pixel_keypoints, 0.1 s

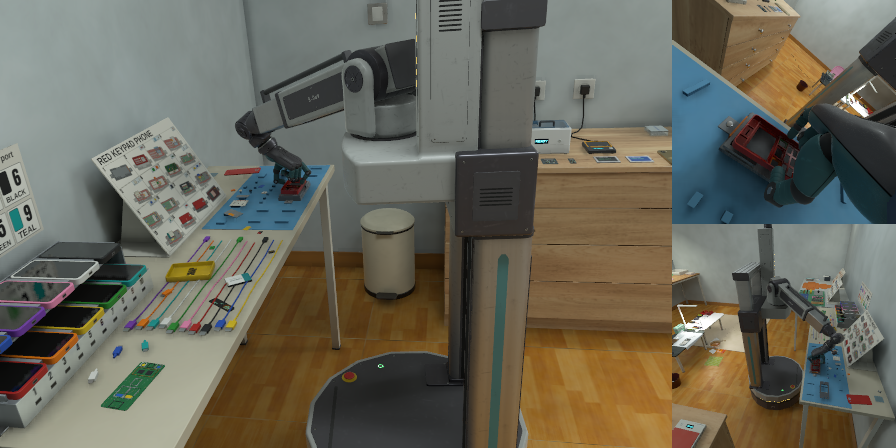R -139 -123 1781, 5 89 46, 99 3 -17, 22, tips 16 19 106, 17 80 106, 7 32 70, -8 28 65, -17 31 57. Base. Camera 1405, -7 -91 -40

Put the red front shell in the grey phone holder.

R452387500452440500460441501t500506498i501492499m500500501r500500499l501500501 B500500500
